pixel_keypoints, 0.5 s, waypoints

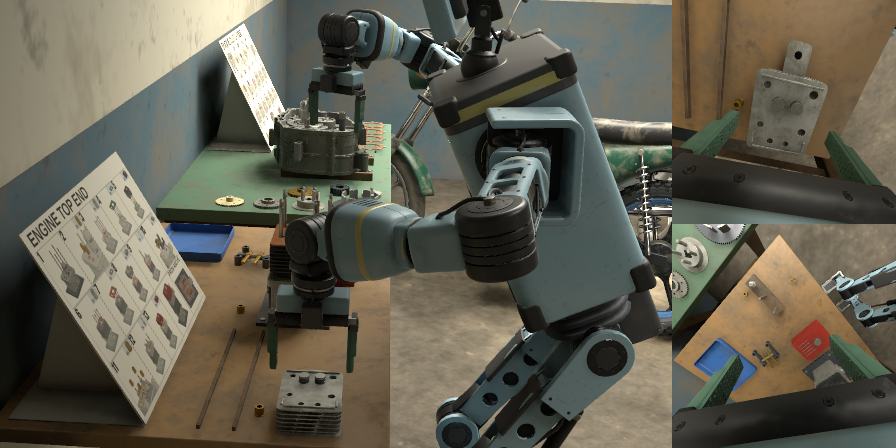R -1 -229 2059, -3 95 32, 83 20 -52, 110. L -38 218 1433, -3 95 32, 100 4 -2, 110. Base. Camera 760, 3 -95 -32

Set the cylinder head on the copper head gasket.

R500270500475342500523355500 L476664516
